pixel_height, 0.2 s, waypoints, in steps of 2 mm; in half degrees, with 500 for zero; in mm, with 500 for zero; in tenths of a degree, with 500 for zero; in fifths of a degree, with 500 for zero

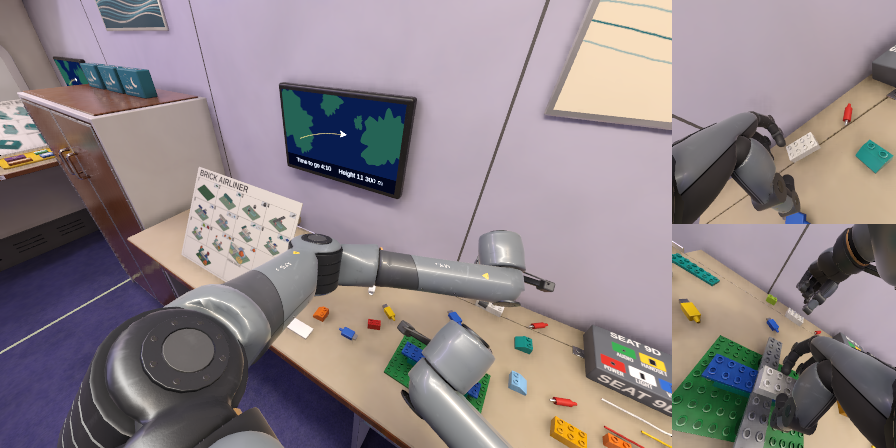R 239 567 288, -1 100 -2, 76 2 65, 15, tips 17 24 108, 26 66 109, 6 45 64, -13 42 57. L 376 538 458, -3 100 -6, -56 -7 -83, 25, tips 17 -18 108, 27 -75 109, 6 -44 74, -13 -40 66. Base. Head 45 35. Camera 1394, 0 57 82, 100 0 0

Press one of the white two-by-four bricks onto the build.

R452368413500500500486t503517493i499482490m500500500r500499501 L485294428500500500501t500500500i500500500m500500500r500500499 B500500500
